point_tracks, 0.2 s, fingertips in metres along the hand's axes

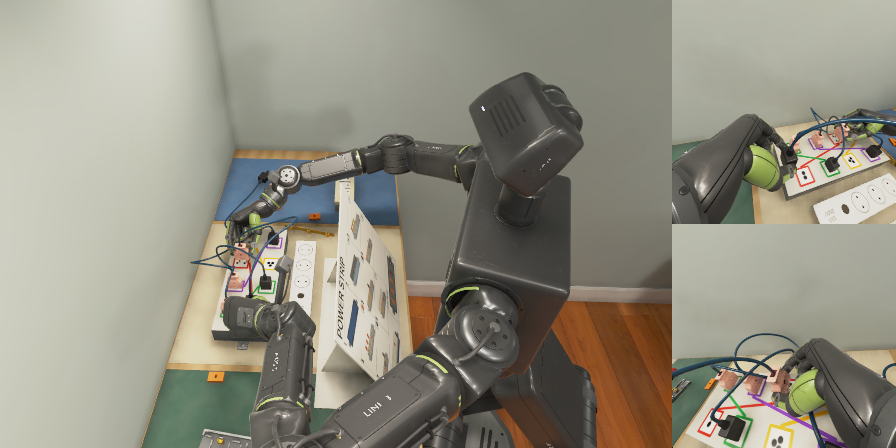R -238 67 1190, -4 97 -23, -100 -3 7, 17, tips 13 25 124, 14 68 126, 7 46 63, -10 43 55, -22 42 50. L -175 164 976, 2 7 100, 100 3 -2, 10, tips 16 -30 124, 15 -65 125, 7 -45 63, -10 -43 56, -22 -42 51. Base. Camera 1768, 1 -72 -70
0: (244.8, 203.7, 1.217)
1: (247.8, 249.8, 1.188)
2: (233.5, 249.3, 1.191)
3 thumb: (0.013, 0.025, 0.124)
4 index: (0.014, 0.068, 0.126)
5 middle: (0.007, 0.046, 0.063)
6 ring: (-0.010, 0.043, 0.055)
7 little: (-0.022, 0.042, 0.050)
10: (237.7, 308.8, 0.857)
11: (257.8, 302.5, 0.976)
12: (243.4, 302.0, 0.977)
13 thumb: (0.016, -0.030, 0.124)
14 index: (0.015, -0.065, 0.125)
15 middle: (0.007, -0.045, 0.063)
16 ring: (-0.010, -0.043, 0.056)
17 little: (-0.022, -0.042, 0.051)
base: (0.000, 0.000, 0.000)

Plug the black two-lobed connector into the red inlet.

0: (242.1, 203.2, 1.216)
1: (242.1, 249.3, 1.188)
2: (233.7, 249.0, 1.189)
3 thumb: (0.016, 0.048, 0.118)
4 index: (0.018, 0.046, 0.119)
6 ring: (-0.010, 0.044, 0.055)
7 little: (-0.021, 0.042, 0.051)
10: (237.7, 308.8, 0.857)
11: (255.4, 302.4, 0.976)
12: (245.8, 302.1, 0.977)
13 thumb: (0.020, -0.068, 0.106)
14 index: (0.023, -0.026, 0.105)
16 ring: (-0.010, -0.044, 0.055)
17 little: (-0.021, -0.041, 0.051)
